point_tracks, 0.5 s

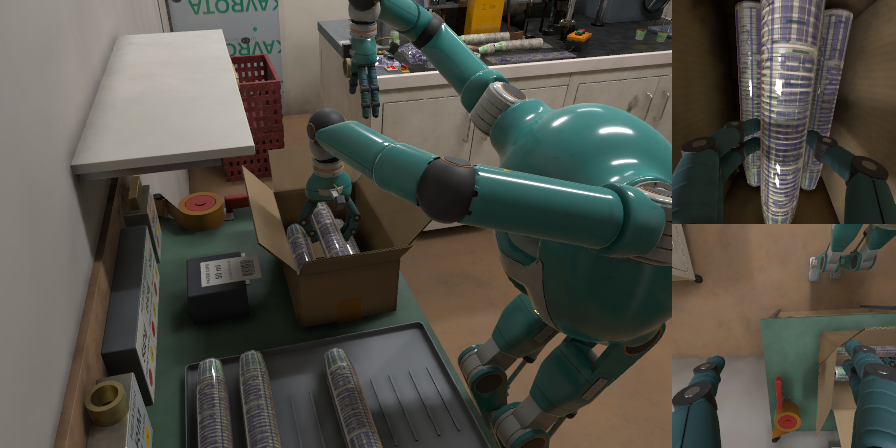R 60 -293 1232, 0 82 57, 25 56 -79, 126, tips 0 -75 146, 12 74 147, -12 74 147. L -13 20 1085, 1 83 55, -97 15 -20, 46, tips 0 31 145, 12 -32 147, -12 -32 147. Base. Camera 727, 0 -83 -56
0: (361.6, 46.7, 1.163)
1: (351.8, 87.5, 1.290)
2: (369.7, 110.3, 1.174)
3: (0.000, -0.075, 0.146)
4: (0.012, 0.074, 0.147)
5: (-0.012, 0.074, 0.147)
10: (327.4, 181.9, 1.019)
11: (313.0, 235.1, 1.079)
12: (343.9, 230.4, 1.092)
13: (0.000, 0.031, 0.145)
14: (0.012, -0.032, 0.147)
15: (-0.012, -0.032, 0.147)
base: (0.000, 0.000, 0.000)

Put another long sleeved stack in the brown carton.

0: (361.7, 46.7, 1.163)
1: (351.9, 87.5, 1.290)
2: (369.7, 110.3, 1.174)
10: (327.9, 199.6, 1.042)
11: (317.2, 250.1, 1.103)
12: (340.4, 246.4, 1.113)
13: (0.000, 0.023, 0.144)
14: (0.012, -0.025, 0.146)
15: (-0.012, -0.025, 0.146)
